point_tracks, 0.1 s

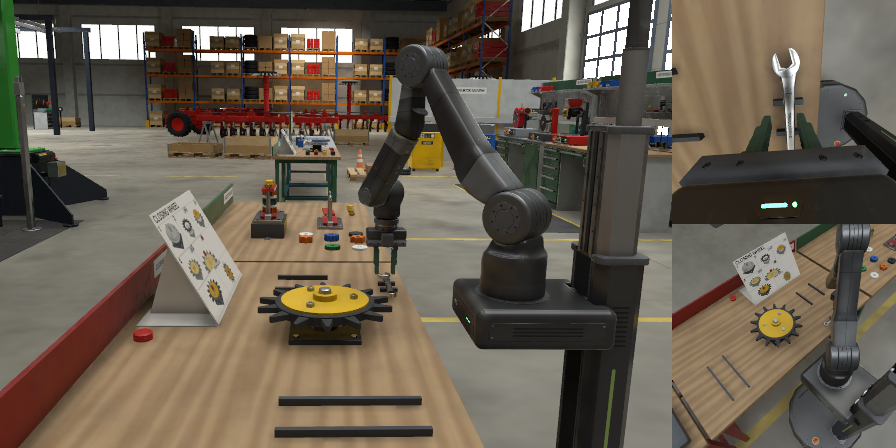R 140 131 1696, -2 98 20, 100 1 5, 36. Base. Camera 510, 1 -98 -19
0: (385.2, 227.9, 1.672)
1: (374.1, 268.6, 1.694)
2: (393.4, 268.7, 1.698)
base: (0.000, 0.000, 0.000)

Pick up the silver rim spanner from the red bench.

0: (385.3, 228.7, 1.673)
1: (374.2, 269.4, 1.695)
2: (393.5, 269.5, 1.698)
